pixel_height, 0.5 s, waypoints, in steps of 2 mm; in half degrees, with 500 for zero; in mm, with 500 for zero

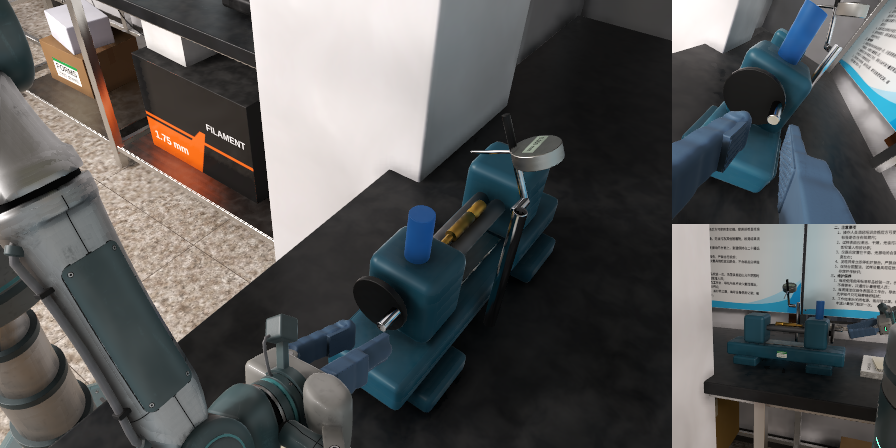R 46 564 402, 66 32 68, 75 -25 -61, 33. Camera 1579, 0 68 74, 100 0 0

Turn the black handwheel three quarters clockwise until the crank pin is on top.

R389325507498500500490
